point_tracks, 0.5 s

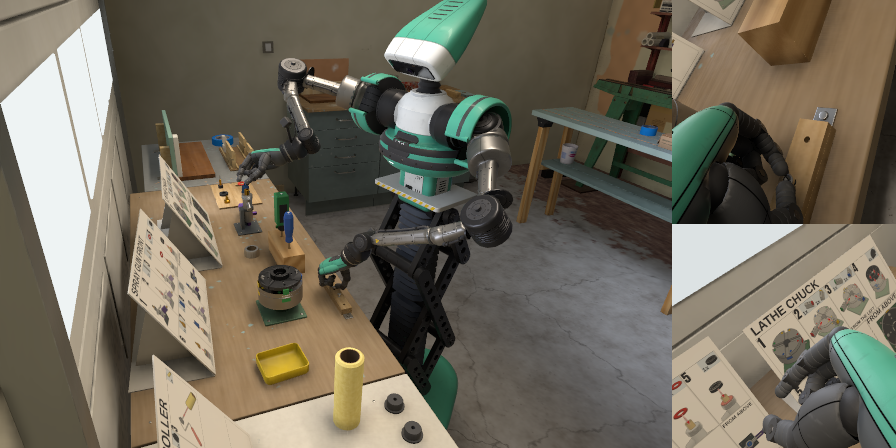R -267 -130 1376, -52 79 -32, -78 -30 54, 7, tips 15 31 125, 16 63 125, 6 43 74, -10 40 66, -22 39 59. L -9 194 1414, -2 90 44, 92 20 -35, 0, tips 17 -34 106, 19 -55 108, 6 -43 70, -10 -40 62, -21 -40 56. Base. Camera 832, 3 -89 -45
0: (266.8, 147.8, 1.415)
1: (246.5, 179.4, 1.368)
2: (240.1, 177.1, 1.383)
3: (0.015, 0.031, 0.125)
4: (0.016, 0.063, 0.125)
5: (0.006, 0.043, 0.074)
6: (-0.010, 0.040, 0.066)
7: (-0.022, 0.039, 0.059)
10: (332.7, 253.0, 1.361)
11: (335.0, 288.7, 1.411)
12: (328.9, 287.1, 1.418)
13: (0.017, -0.034, 0.106)
14: (0.019, -0.055, 0.108)
15: (0.006, -0.043, 0.070)
16: (-0.010, -0.040, 0.062)
17: (-0.021, -0.040, 0.056)
base: (0.000, 0.000, 0.000)

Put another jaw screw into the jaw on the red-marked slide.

0: (266.8, 147.8, 1.415)
1: (246.4, 179.4, 1.369)
2: (240.1, 177.1, 1.383)
4: (0.015, 0.063, 0.125)
6: (-0.010, 0.041, 0.066)
7: (-0.021, 0.039, 0.059)
10: (329.6, 241.1, 1.340)
11: (332.1, 277.7, 1.390)
12: (325.9, 276.1, 1.397)
13: (0.018, -0.037, 0.105)
14: (0.019, -0.052, 0.107)
16: (-0.010, -0.041, 0.062)
17: (-0.021, -0.040, 0.055)
